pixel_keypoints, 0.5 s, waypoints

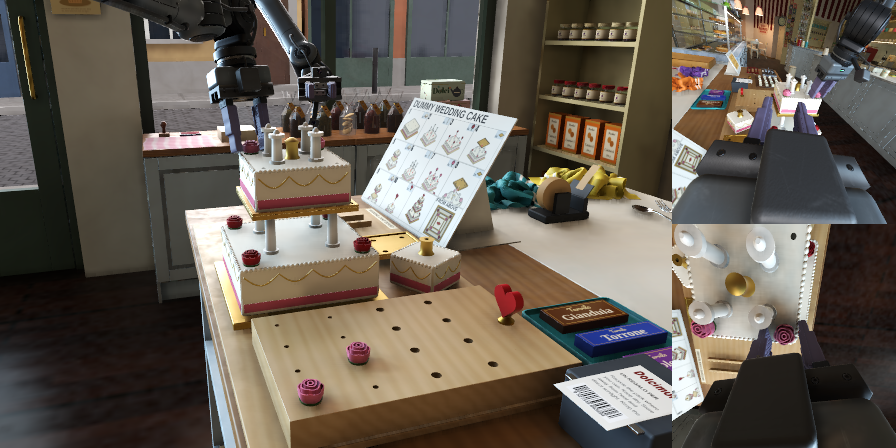R -142 -134 934, 16 98 7, -84 18 -51, 40. L -29 -274 1161, 8 28 -96, -100 4 -7, 33. Base. Camera 1182, 0 -95 -32

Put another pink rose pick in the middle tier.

R398188489429297490391300487 L482296500 B500500500
